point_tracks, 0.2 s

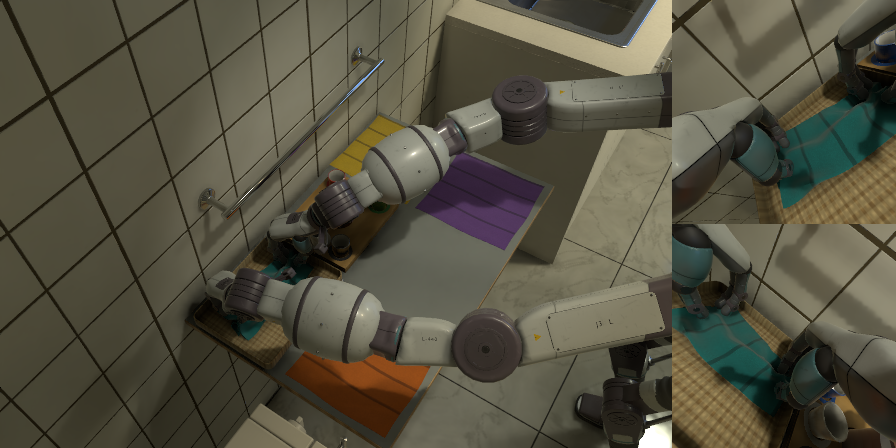R -108 82 1548, 0 64 77, -93 -29 24, 18, tips 22 40 151, 30 75 153, 6 82 153. L -227 198 1457, 2 62 78, 73 53 -44, 22, tips 21 -38 152, 30 -80 153, 6 -81 153. Base. Camera 1278, -2 -63 -78
0: (287.0, 225.2, 1.456)
1: (297.1, 259.4, 1.544)
2: (282.8, 254.7, 1.553)
3: (0.022, 0.040, 0.151)
4: (0.030, 0.075, 0.153)
5: (0.006, 0.082, 0.153)
10: (226.4, 281.6, 1.363)
11: (240.7, 316.1, 1.448)
12: (228.5, 305.3, 1.466)
13: (0.021, -0.038, 0.152)
14: (0.030, -0.080, 0.153)
15: (0.006, -0.081, 0.153)
base: (0.000, 0.000, 0.000)

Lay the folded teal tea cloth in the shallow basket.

0: (286.8, 226.2, 1.459)
1: (296.0, 260.0, 1.547)
2: (283.3, 255.8, 1.555)
3: (0.022, 0.042, 0.151)
4: (0.030, 0.074, 0.153)
5: (0.006, 0.081, 0.153)
10: (226.4, 282.9, 1.367)
11: (239.6, 316.3, 1.454)
12: (229.3, 307.2, 1.469)
13: (0.022, -0.042, 0.152)
14: (0.030, -0.077, 0.153)
15: (0.006, -0.079, 0.153)
